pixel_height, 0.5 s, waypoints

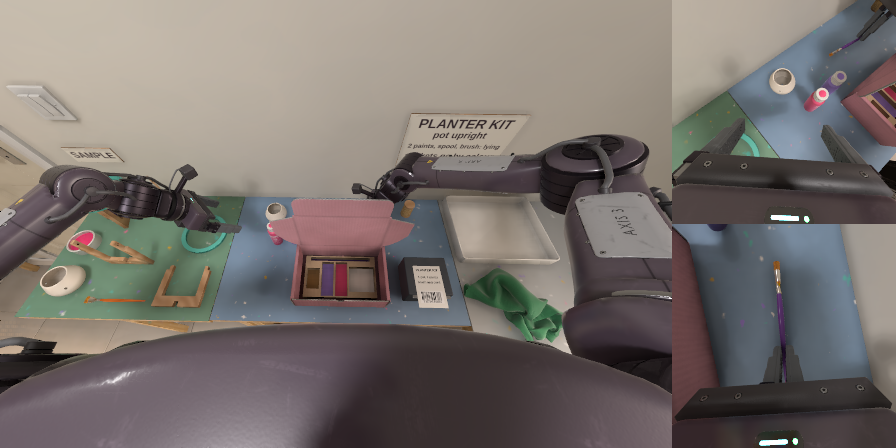R 90 657 411, -33 94 5, 15 0 99, 5. L -311 522 348, 38 85 37, 70 0 -71, 110. Base. Head 0 58. Camera 684, 0 85 52, 100 0 0

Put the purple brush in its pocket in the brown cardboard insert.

R416221085521558513495 L224215163500500500500 B500500500
